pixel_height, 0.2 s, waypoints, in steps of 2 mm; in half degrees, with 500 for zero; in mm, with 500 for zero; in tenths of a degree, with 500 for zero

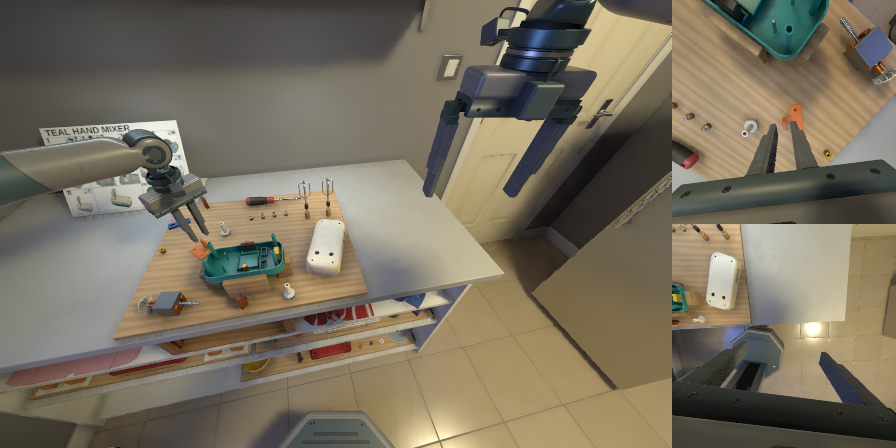R 225 213 313, 0 100 0, 100 0 0, 128. L -400 472 455, 0 100 0, -57 0 -82, 23. Base. Camera 1407, 0 69 73, 100 0 0

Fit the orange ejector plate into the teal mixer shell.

R470187597 L199236462500497500500 B500500500
